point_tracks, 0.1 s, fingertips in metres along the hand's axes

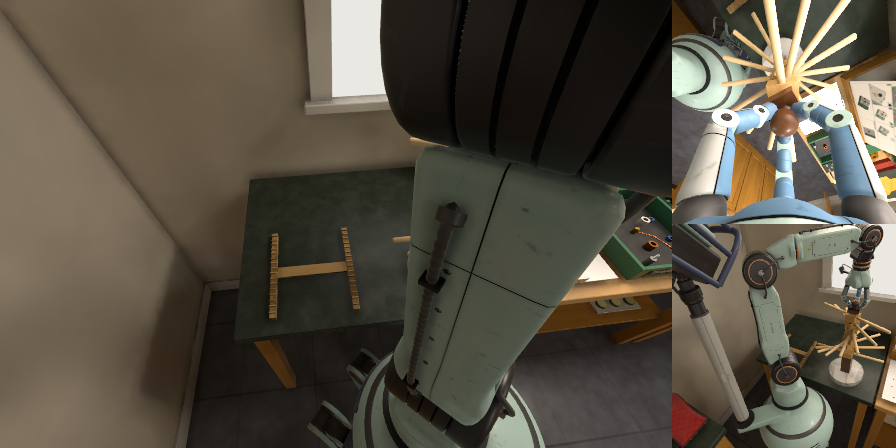R 286 -149 437, -3 61 79, 79 -47 39, 20, tips 0 -17 146, 15 9 146, -16 9 146. Base. Head -52 51. Camera 681, 0 -63 -78
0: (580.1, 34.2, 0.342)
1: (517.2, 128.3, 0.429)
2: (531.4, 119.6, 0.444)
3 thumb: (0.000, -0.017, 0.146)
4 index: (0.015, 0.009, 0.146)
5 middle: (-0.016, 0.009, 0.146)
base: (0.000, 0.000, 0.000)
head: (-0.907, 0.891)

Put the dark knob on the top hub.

0: (573.1, 42.1, 0.350)
1: (515.0, 131.1, 0.440)
2: (523.7, 125.7, 0.450)
3 thumb: (0.000, -0.006, 0.140)
4 index: (0.001, 0.001, 0.138)
5 middle: (-0.002, 0.001, 0.138)
